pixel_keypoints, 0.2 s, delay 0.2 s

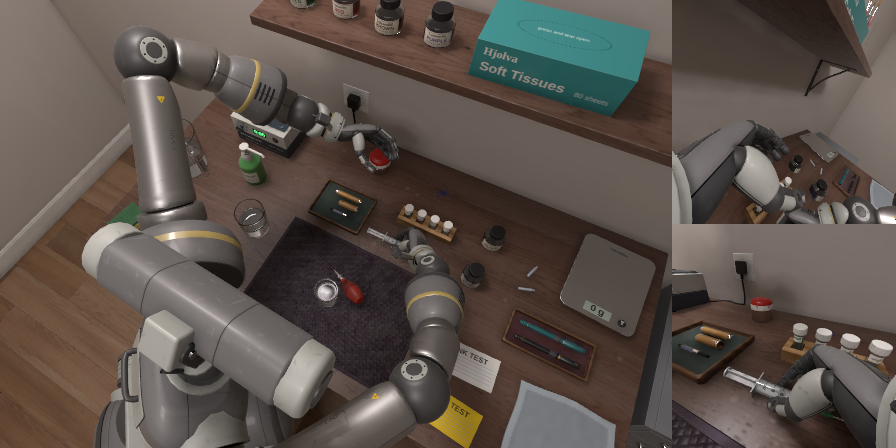R 159 49 1066, -49 16 86, 44 -81 40, 6, tips 14 27 105, 13 54 106, 6 37 56, -8 34 51, -18 34 46. L 102 -135 869, 52 85 6, -82 52 -22, 45, tips 12 -11 104, 18 -68 105, 4 -68 105, -10 -69 102, -23 -70 92. Camera 985, -6 -47 -88

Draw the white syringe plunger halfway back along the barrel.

R589517500556534499561518502t500495500i500504500m500500500r500500500l500500500 L517334500533418499559394501t500500500i500501500m500500500r500500500l499500500
